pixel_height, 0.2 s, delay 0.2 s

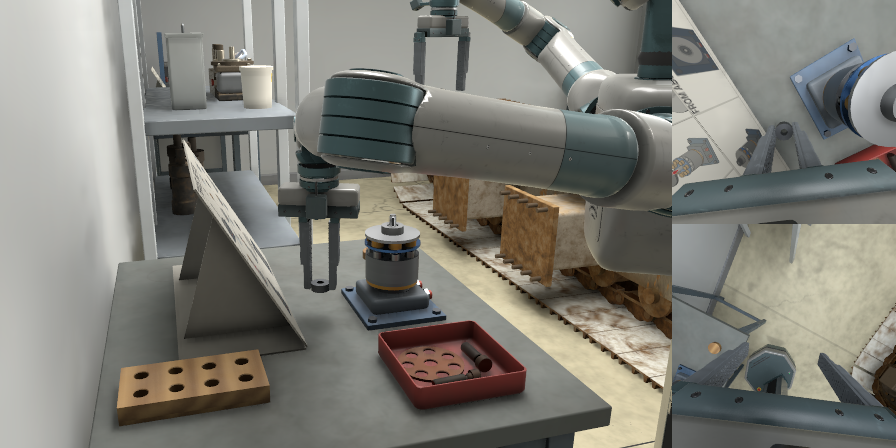R 255 137 1562, 0 100 0, 82 0 58, 128. L -29 407 983, 0 100 0, 99 0 -11, 30. Base. Camera 470, 0 30 95, 100 1 0

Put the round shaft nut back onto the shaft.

R439086333 L325233145500402500489 B500500500
